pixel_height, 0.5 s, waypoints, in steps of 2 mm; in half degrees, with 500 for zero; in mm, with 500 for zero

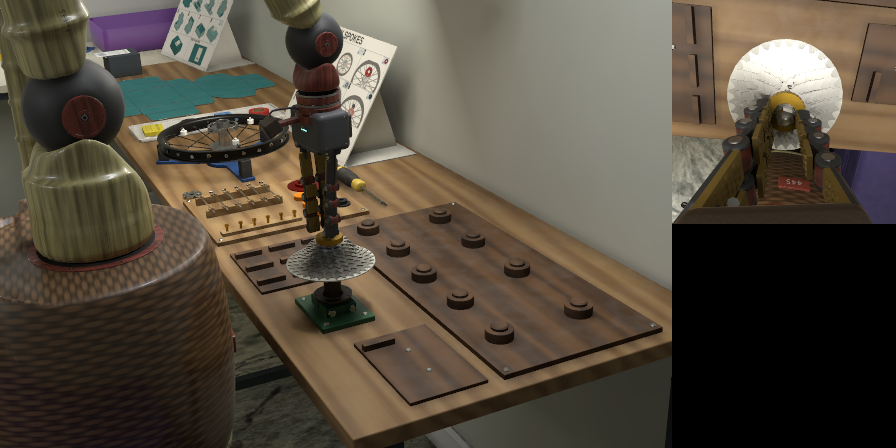R -46 527 1296, 0 100 0, 52 0 -85, 22. Camera 1487, -2 38 92, 100 6 0

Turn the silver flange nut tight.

R327220480500382501486
